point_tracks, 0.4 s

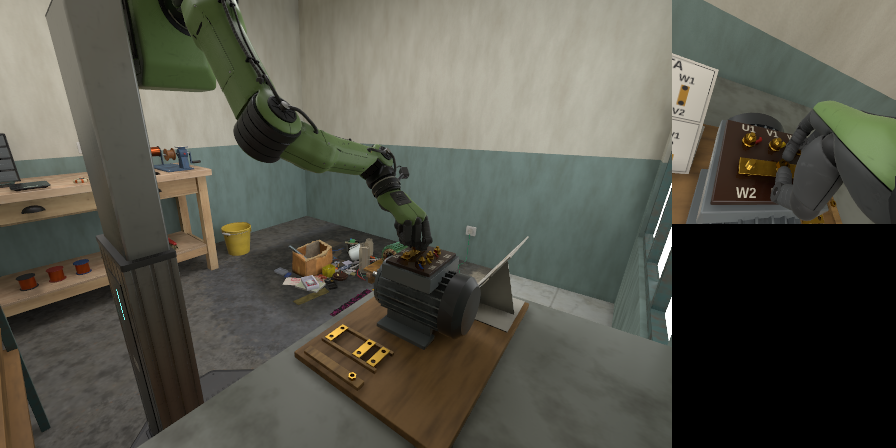R 173 59 683, 15 96 25, 40 18 -90, 3, tips 17 34 106, 19 58 107, 7 45 63, -10 43 56. Base. Camera 469, -1 -95 -32
0: (408.5, 196.8, 0.652)
1: (410.1, 248.6, 0.693)
2: (416.5, 251.2, 0.673)
3: (0.017, 0.034, 0.106)
4: (0.019, 0.058, 0.107)
5: (0.007, 0.045, 0.063)
6: (-0.010, 0.043, 0.056)
base: (0.000, 0.000, 0.000)

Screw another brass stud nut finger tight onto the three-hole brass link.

0: (401.9, 197.7, 0.663)
1: (412.8, 249.0, 0.693)
2: (413.4, 251.7, 0.674)
3: (0.018, 0.038, 0.104)
4: (0.020, 0.052, 0.104)
